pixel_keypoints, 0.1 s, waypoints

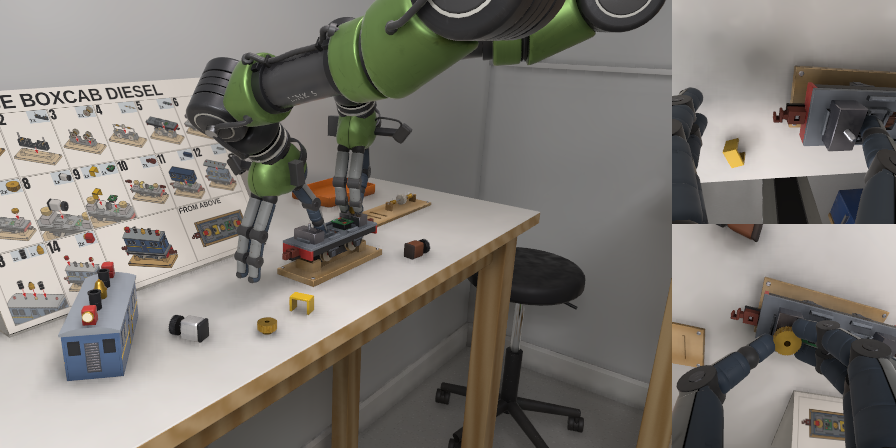R 29 -35 945, -3 96 27, -31 24 -92, 14, tips 0 -15 144, 12 15 146, -12 15 146. L -69 33 839, 7 91 42, 63 -36 69, 126, tips 0 75 145, 12 -74 147, -12 -74 147. Base. Camera 351, 2 -95 -31

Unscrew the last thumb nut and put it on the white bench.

R515351497512463491520467508t500510496i500489496m500490496 L443418504481515498415568502t500487504i500500500m500501500 B500500500
